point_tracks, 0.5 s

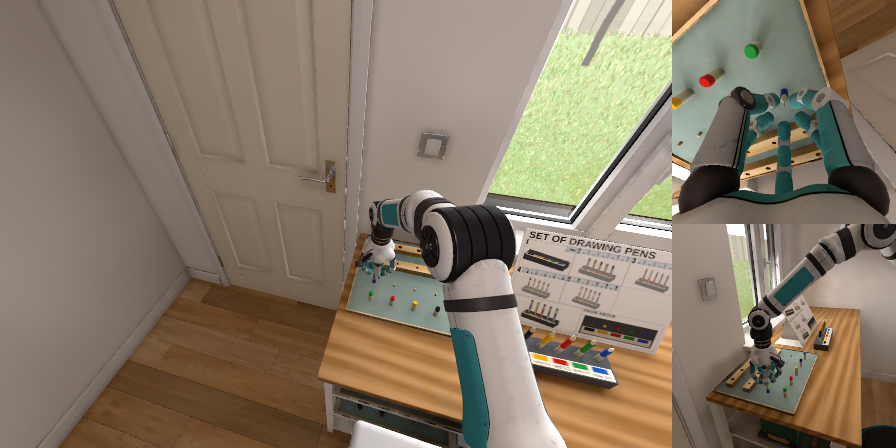R 134 155 965, 0 73 68, 13 -67 73, 28, tips 0 -22 147, 21 -7 146, 13 18 147, -13 18 147, -21 -7 147. Base. Camera 845, 0 -73 -68
0: (378.6, 244.7, 0.883)
1: (374.7, 274.7, 0.947)
2: (375.2, 263.4, 0.982)
3: (0.000, -0.022, 0.147)
4: (0.021, -0.007, 0.146)
5: (0.013, 0.018, 0.147)
6: (-0.013, 0.018, 0.147)
7: (-0.021, -0.007, 0.147)
base: (0.000, 0.000, 0.000)

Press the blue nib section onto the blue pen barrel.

0: (376.7, 255.0, 0.917)
1: (373.1, 281.5, 0.986)
2: (373.4, 273.9, 1.010)
3: (0.000, -0.013, 0.147)
4: (0.015, -0.005, 0.146)
5: (0.009, 0.012, 0.147)
6: (-0.008, 0.011, 0.147)
7: (-0.013, -0.004, 0.147)
